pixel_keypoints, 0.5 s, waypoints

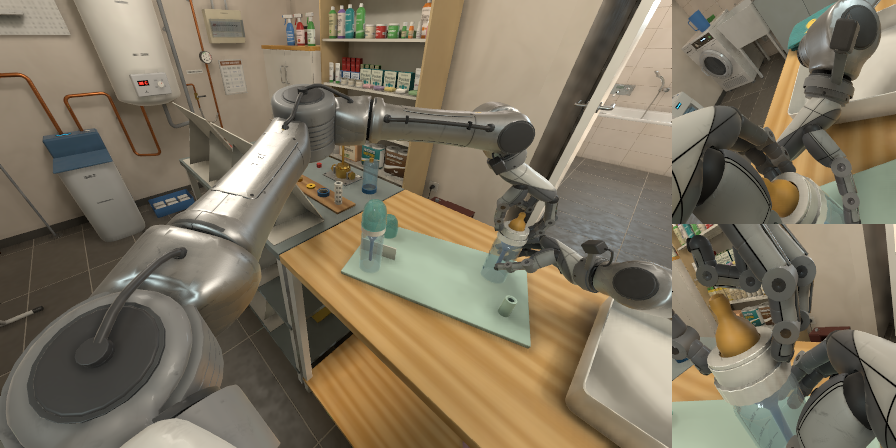R 392 77 616, -69 23 69, 52 -51 68, 47, tips 13 18 134, 25 82 135, 7 83 135, -11 79 131. L 391 9 566, 1 82 58, -97 -14 21, 44, tips 13 -20 134, 26 -79 135, 7 -80 135, -11 -46 60. Base. Camera 500, 0 -81 -58

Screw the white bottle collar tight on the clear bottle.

R730536502663558510664539493t503537490i498481495m500488497r501495499 L704429502665509475692500529t499506500i500494500m500494500r500501501 B500500500
